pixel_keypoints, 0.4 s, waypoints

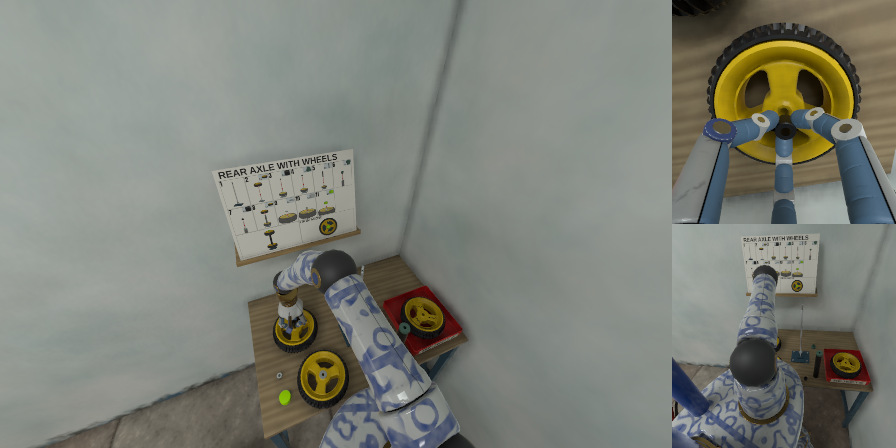R -162 383 924, 1 78 62, -92 -24 31, 16, tips 0 -14 146, 14 8 146, -14 8 146. Base. Camera 1572, 0 -78 -63

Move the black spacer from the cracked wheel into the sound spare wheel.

R455622505460650508456647502t500505498i492495496m506497496 B500500500
